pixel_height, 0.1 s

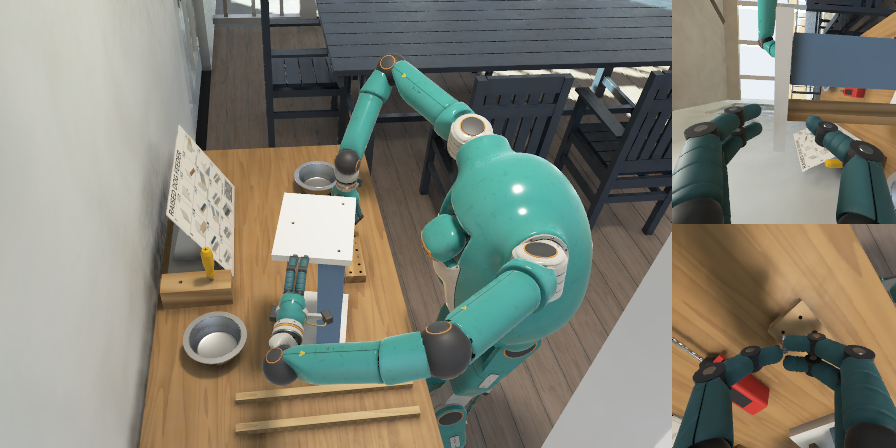R 68 1216 1306, 0 100 1, 83 0 -56, 0, tips 0 -10 129, 12 8 130, -12 6 129. L -44 915 824, 10 0 100, 0 100 0, 49, tips 0 33 145, 12 -33 147, -12 -32 147. Base. Camera 1283, 2 68 73, 100 -4 0

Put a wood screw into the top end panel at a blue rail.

R343217087t500501499i500498499m500500500 L299271368500500500499t500500500i500500500m500500500 B500500500
